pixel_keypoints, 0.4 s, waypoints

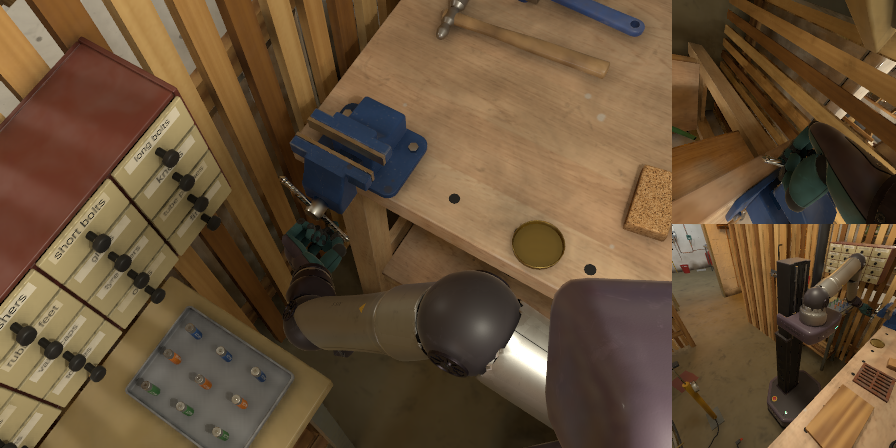R 0 7 1196, 53 -67 53, -72 -2 69, 0, tips 21 44 80, 16 57 127, 6 44 75, -10 40 67, -22 39 60. Camera 1098, -12 -41 -91

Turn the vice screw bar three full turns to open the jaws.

R455561434503480437494480438t500500500i502488497m500500501r500500500l500500500
